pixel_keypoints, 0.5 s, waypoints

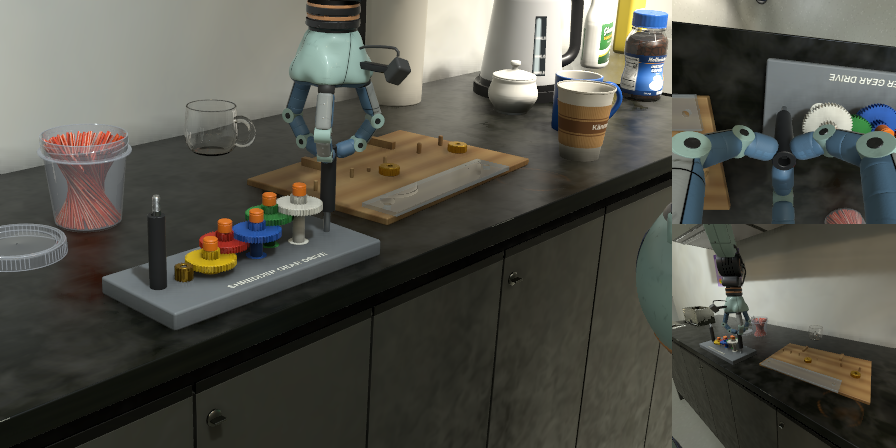R -8 -75 1194, -3 94 34, -92 10 -37, 13, tips 0 -14 131, 13 7 132, -13 6 132. Base. Camera 447, 3 -94 -34

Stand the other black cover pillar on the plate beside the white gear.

R494284508499435506483438510t500505497i493496496m507495496 B500500500
